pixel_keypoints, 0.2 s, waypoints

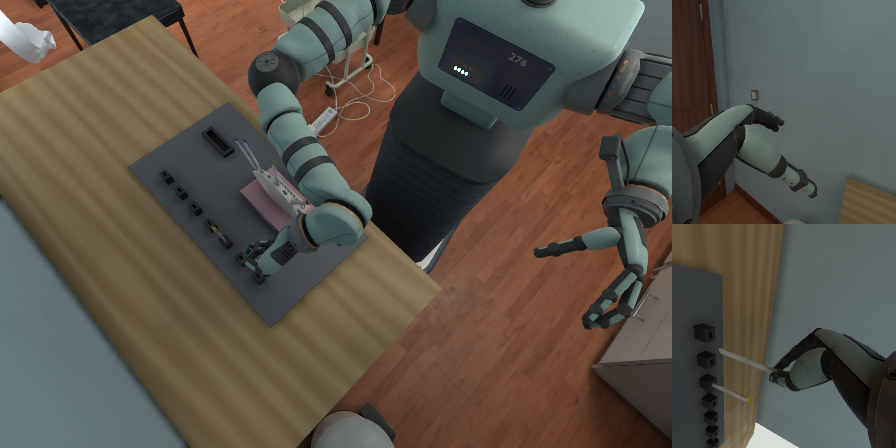R -154 49 688, -70 -15 69, -49 81 -33, 0, tips 13 32 105, 14 46 105, 5 34 57. L 281 72 466, -80 52 31, -22 -72 66, 81, tips 13 10 103, 18 -89 104, 3 -89 105. Base. Camera 829, 8 -39 -92

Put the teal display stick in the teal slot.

R461536503418522497413537496t501507498i501493498m500500500 L830511500703540500754640500 B500500500
